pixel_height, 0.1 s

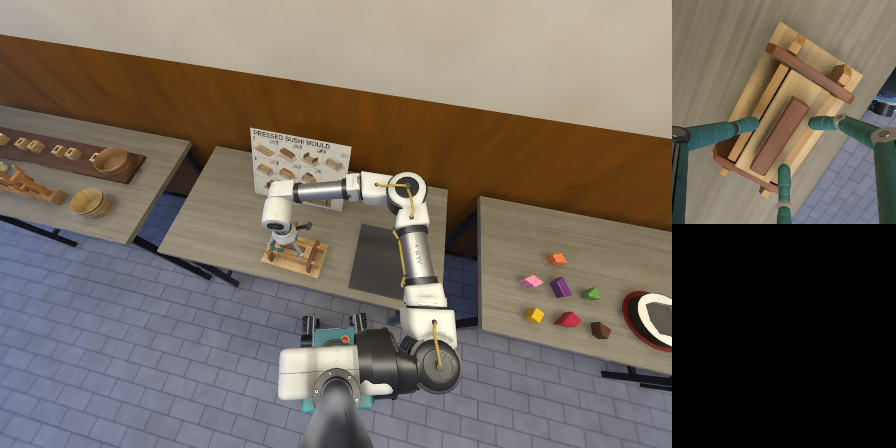R -173 921 333, -2 100 3, -28 2 -96, 65, tips 0 -39 200, 33 19 200, -33 20 200. Base. Camera 1019, 0 90 43, 100 0 0

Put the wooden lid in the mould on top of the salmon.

R287248151500500500528t500484500i515509500m485508500 B500500500
